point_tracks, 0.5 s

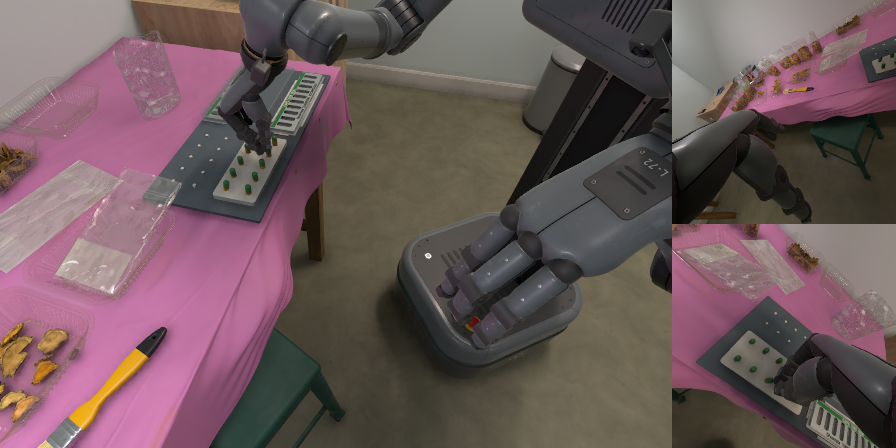R -125 -135 629, 27 65 71, -93 -1 36, 0, tips 17 41 124, 24 52 125, 6 47 123, -13 41 63. L 152 43 312, -1 62 78, 93 -29 24, 96, tips 17 13 122, 29 -106 123, 6 -107 125, -18 -107 121. Camera 1206, 1 -62 -78
0: (227.5, 77.1, 0.544)
1: (266.3, 142.6, 0.625)
2: (256.1, 143.5, 0.633)
3: (0.017, 0.041, 0.124)
4: (0.024, 0.052, 0.125)
5: (0.006, 0.047, 0.123)
6: (-0.013, 0.041, 0.063)
10: (595.7, 168.5, 0.218)
11: (570.3, 252.8, 0.326)
12: (457.8, 297.0, 0.298)
13: (0.017, 0.013, 0.122)
14: (0.029, -0.106, 0.123)
15: (0.006, -0.107, 0.125)
16: (-0.018, -0.107, 0.121)

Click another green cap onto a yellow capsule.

0: (234.7, 85.6, 0.573)
1: (271.1, 147.2, 0.654)
2: (261.2, 147.9, 0.662)
3: (0.018, 0.051, 0.121)
4: (0.023, 0.046, 0.123)
5: (0.006, 0.046, 0.122)
6: (-0.013, 0.041, 0.062)
10: (593.9, 168.6, 0.219)
11: (569.3, 252.7, 0.326)
12: (456.9, 296.9, 0.299)
